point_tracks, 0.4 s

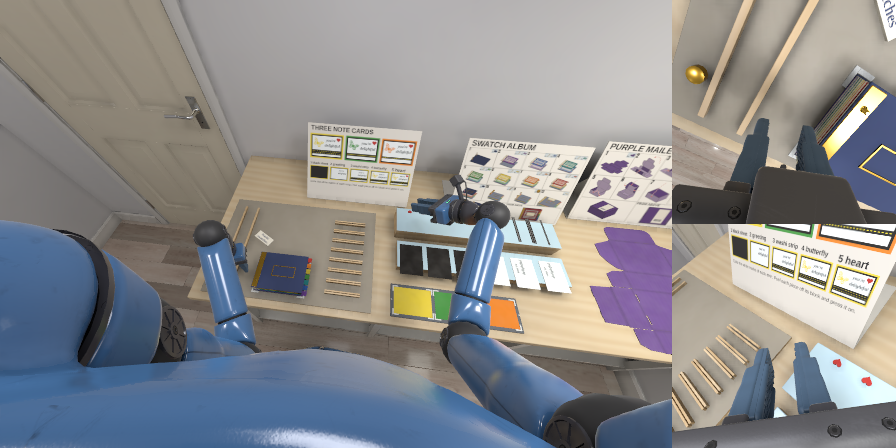R 267 -61 807, -57 -18 80, 76 -49 43, 22. L -319 147 824, 0 54 84, 98 -18 12, 30. Base. Head 11 57. Camera 843, 0 -54 -84
0: (452.5, 209.2, 0.711)
1: (413.4, 207.1, 0.798)
2: (421.5, 201.2, 0.816)
10: (224.9, 251.4, 0.723)
11: (246.1, 266.0, 0.827)
12: (230.7, 269.1, 0.822)
base: (0.000, 0.000, 0.000)
head: (0.199, 0.999)

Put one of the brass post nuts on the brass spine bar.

0: (452.6, 209.2, 0.710)
1: (413.4, 207.2, 0.798)
2: (421.5, 201.2, 0.816)
10: (213.4, 239.3, 0.745)
11: (235.0, 253.2, 0.853)
12: (220.5, 259.8, 0.839)
head: (0.198, 0.999)
